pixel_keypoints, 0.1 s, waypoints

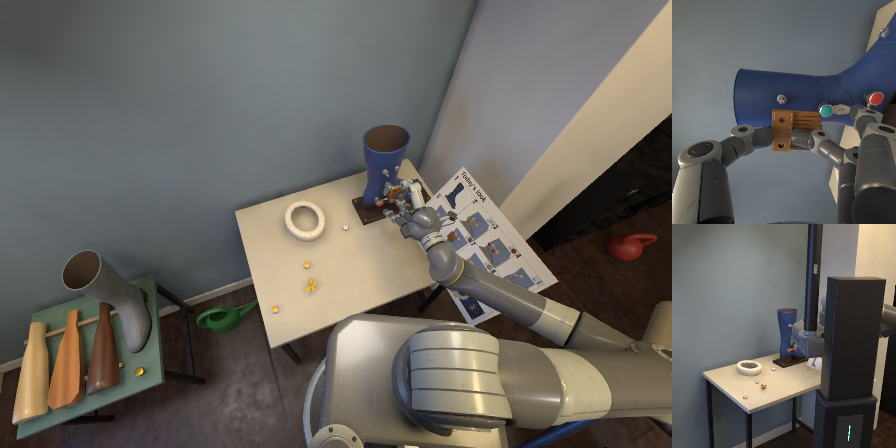R 195 -103 912, -36 -80 48, 0 51 86, 18, tips 0 -24 158, 30 95 177, 0 17 160, -30 108 170. Base. Head 5 59. Camera 1005, 0 -52 -86

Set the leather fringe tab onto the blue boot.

R582488508564438516562445501t500507497m500489495r500500500 B500500500 E499499
